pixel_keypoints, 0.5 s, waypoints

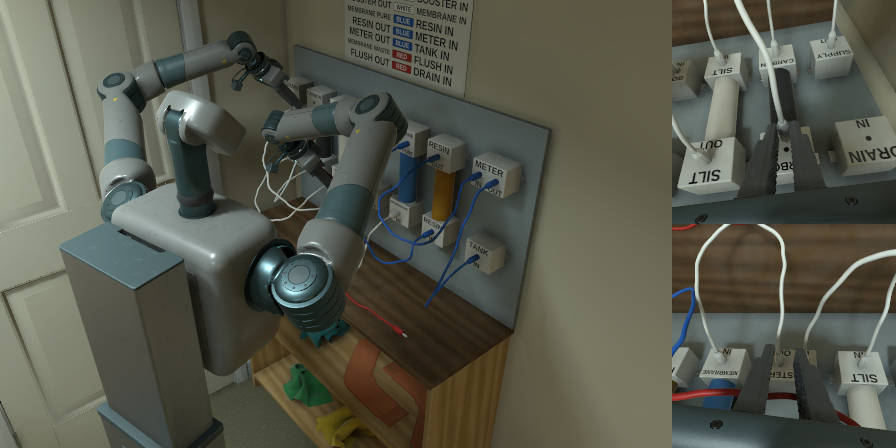R -10 -103 1638, 53 54 65, -46 -46 76, 24. L -120 -363 1760, 52 44 73, -61 -40 68, 15. Base. Camera 1042, -2 -85 -52

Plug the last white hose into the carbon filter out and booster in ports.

R448422462477472451474460455 L439283503460318500465320506 B500500500
